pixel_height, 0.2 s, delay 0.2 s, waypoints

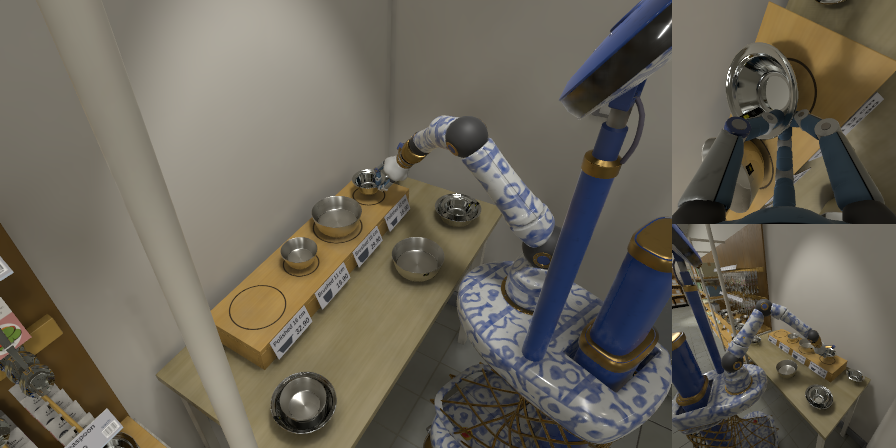R 101 954 1329, -46 82 34, 65 58 -49, 0, tips 0 -8 146, 5 4 146, -5 4 146. Camera 1107, -4 65 76, 100 5 0

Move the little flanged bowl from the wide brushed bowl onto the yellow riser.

R379189131501500501526t500523485i475484478m527483476
